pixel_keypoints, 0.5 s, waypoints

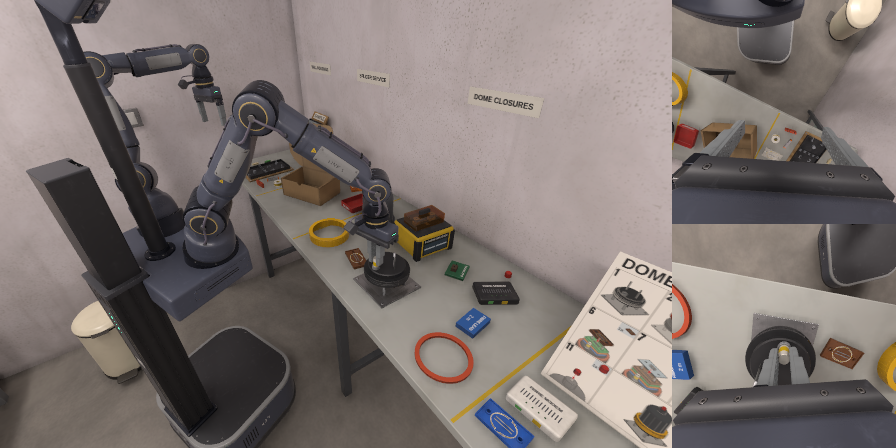R 110 96 902, 7 84 54, -71 -34 61, 15. L -467 -398 1254, 6 84 54, -80 -28 53, 110. Base. Camera 1548, -7 -84 -54

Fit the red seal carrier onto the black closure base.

R539495499546554495532545503 L369294500368341500388347500
